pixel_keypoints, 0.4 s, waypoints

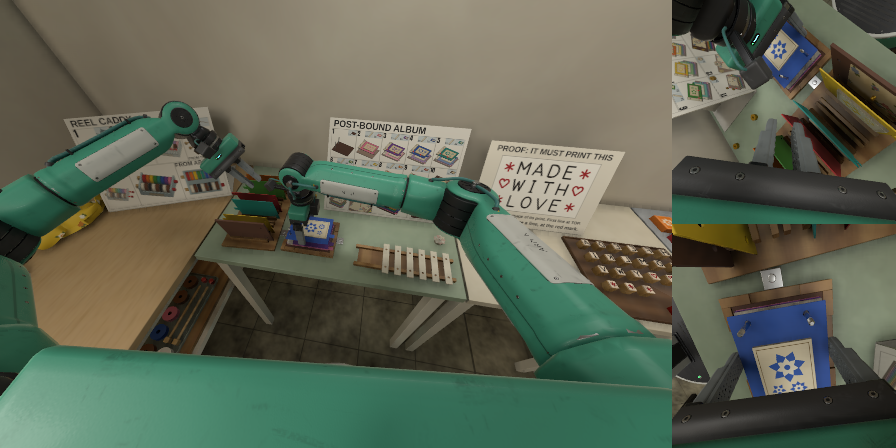R -92 9 694, 0 64 77, 16 -76 63, 99. L -236 -124 638, 58 52 63, -76 62 18, 18. Camera 1391, 0 -64 -77

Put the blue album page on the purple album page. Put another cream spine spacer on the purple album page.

R466468520465533514475485521 L377391480408443500418429513
